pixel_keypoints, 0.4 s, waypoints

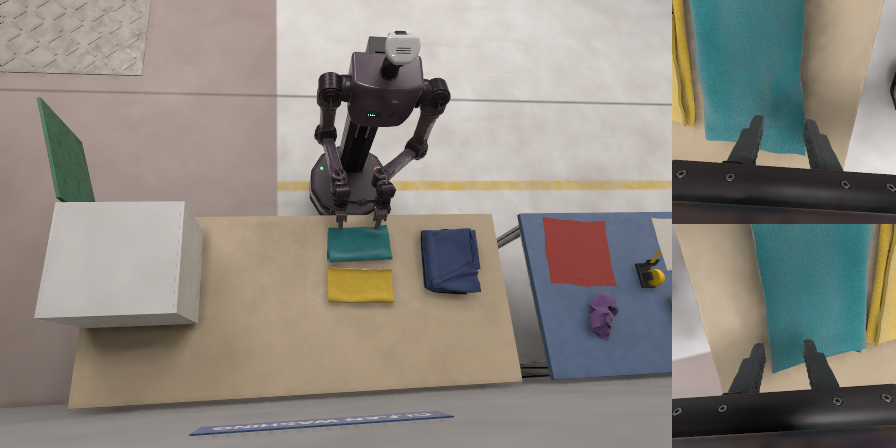R 19 1 1914, -3 67 74, 7 74 -67, 40. L 188 -5 1935, -13 67 74, -6 -75 66, 42. Base. Camera 2686, 10 -33 -94

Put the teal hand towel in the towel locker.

R504482510502498512503513515 L543480509537495512539510515 B500500500
